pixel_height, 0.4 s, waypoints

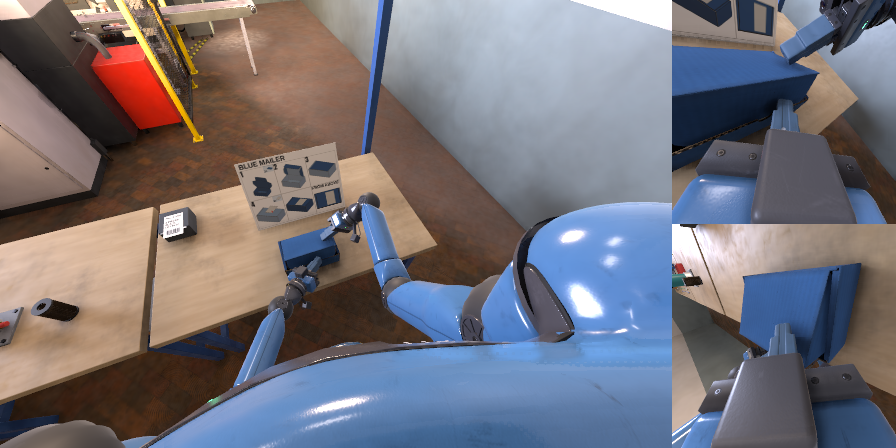R -44 758 452, -69 70 -16, 64 70 31, 0. L -68 792 364, 45 30 84, 88 -30 -37, 0. Base. Head -17 56. Camera 881, 0 83 56, 100 0 0

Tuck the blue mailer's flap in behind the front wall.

R325241096499500499500 L314263116500500500501 B500500500 E501500
